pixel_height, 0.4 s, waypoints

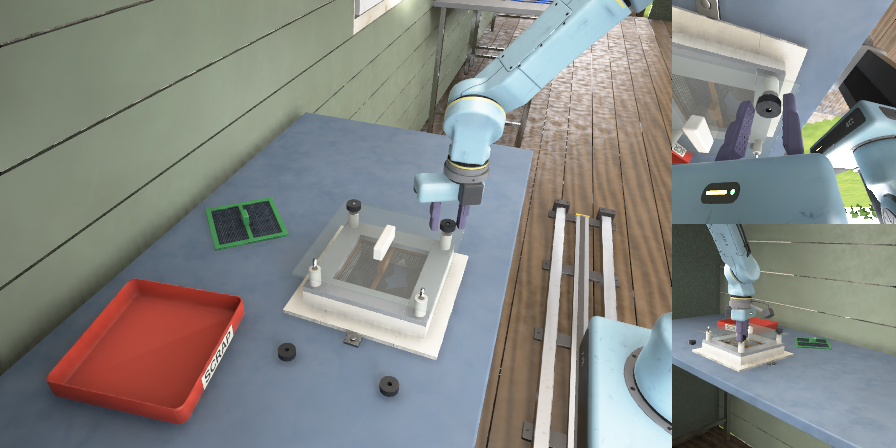R 205 486 689, 1 100 0, 100 -1 10, 35. Base. Camera 585, 0 58 81, 100 0 0

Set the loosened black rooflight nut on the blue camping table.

R455225099501599500500 B500500500
